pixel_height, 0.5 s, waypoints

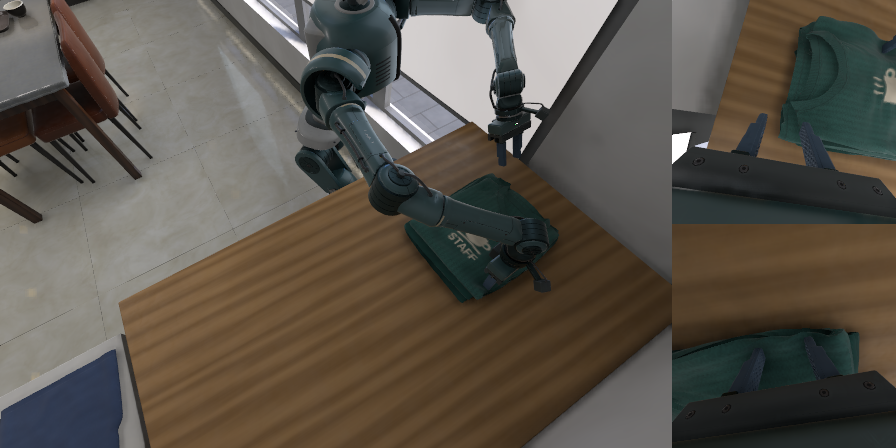R 371 812 303, 3 100 -5, -82 0 -57, 56. L 463 732 639, 24 87 -42, -85 -1 -52, 46. Base. Camera 849, -5 86 51, 100 6 0

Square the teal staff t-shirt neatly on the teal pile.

R504269078500500502497 L509157117500500500500
